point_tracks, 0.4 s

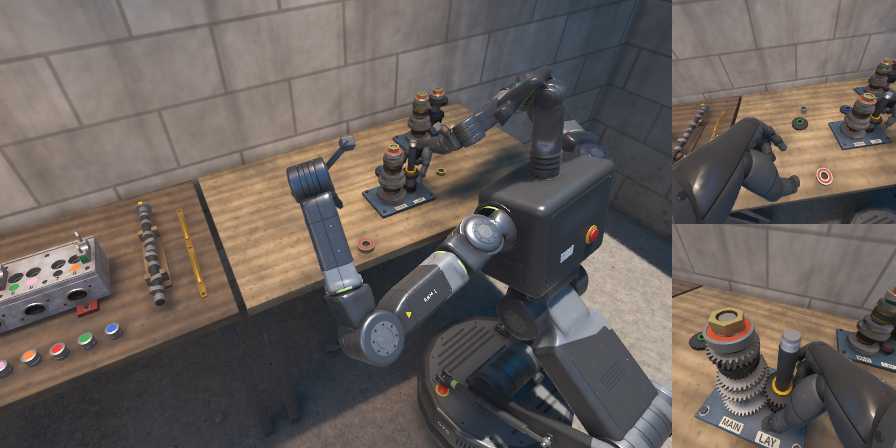R 236 -168 1284, -41 80 44, -42 -59 68, 59, tips 15 -3 125, 15 97 126, 7 43 73, -10 41 63, -22 40 57. L -12 -61 941, 45 42 79, 59 52 -61, 26, tips 15 -18 125, 15 -75 125, 7 -43 74, -10 -40 66, -22 -39 59. Base. Camera 842, -5 -74 -67
0: (429.0, 136.1, 1.231)
1: (416.4, 176.3, 1.257)
2: (402.8, 163.8, 1.311)
3: (0.015, -0.003, 0.125)
4: (0.015, 0.097, 0.126)
5: (0.007, 0.043, 0.073)
6: (-0.010, 0.041, 0.063)
7: (-0.022, 0.040, 0.057)
10: (303.8, 169.6, 0.847)
11: (335.8, 201.7, 0.927)
12: (324.3, 192.2, 0.956)
13: (0.015, -0.018, 0.125)
14: (0.015, -0.075, 0.125)
15: (0.007, -0.043, 0.074)
16: (-0.010, -0.040, 0.066)
17: (-0.022, -0.039, 0.059)
base: (0.000, 0.000, 0.000)

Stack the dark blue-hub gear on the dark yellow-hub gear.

0: (433.0, 126.8, 1.260)
1: (421.8, 166.6, 1.284)
2: (407.2, 155.1, 1.337)
3: (0.015, -0.003, 0.124)
6: (-0.010, 0.041, 0.066)
7: (-0.022, 0.039, 0.058)
10: (304.0, 169.5, 0.847)
11: (336.0, 201.6, 0.927)
12: (324.5, 192.2, 0.955)
14: (0.015, -0.074, 0.125)
16: (-0.010, -0.040, 0.065)
17: (-0.021, -0.039, 0.059)
